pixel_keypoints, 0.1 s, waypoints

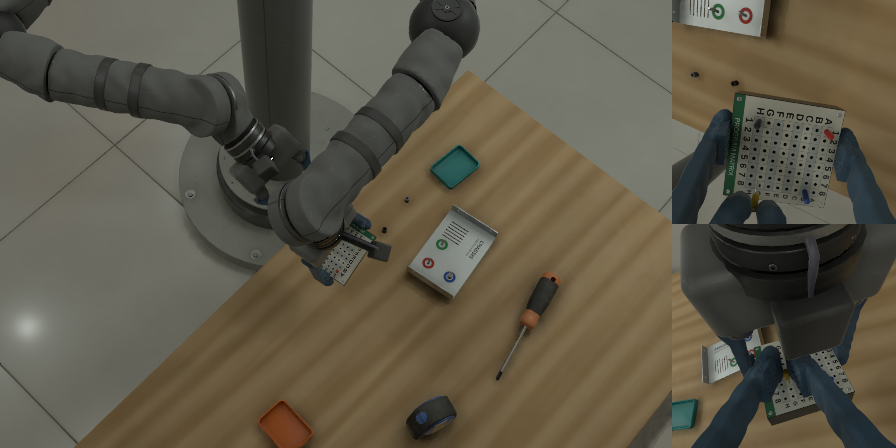R -13 -1 1425, 64 67 38, -69 72 -8, 3. L 8 38 1472, 19 22 96, -56 82 -8, 89. Camera 1460, 3 -43 -90

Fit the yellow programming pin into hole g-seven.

R437418502495493502486506502 L489510500487576500523497499
